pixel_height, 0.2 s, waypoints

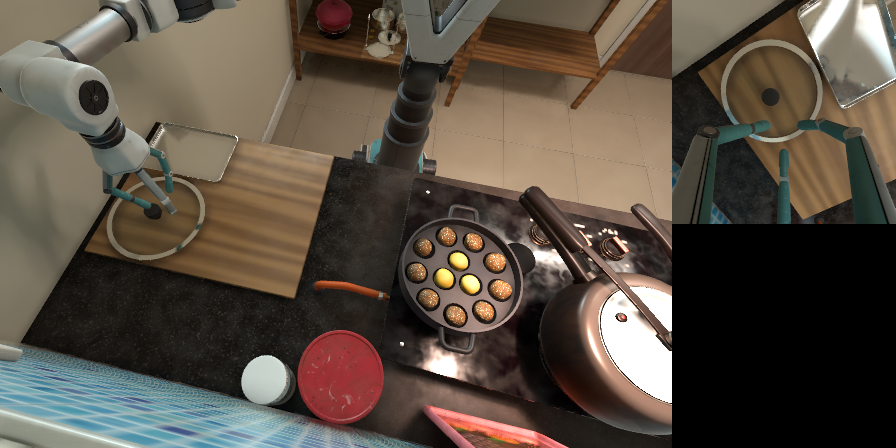R -355 641 381, 1 100 0, 95 -1 30, 48, tips 0 -31 199, 26 15 200, -26 15 199. Base. Camera 759, 2 89 46, 100 -2 0

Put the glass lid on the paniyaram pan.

R142198100500500501499t500501501i500500500m500500500 B500500500
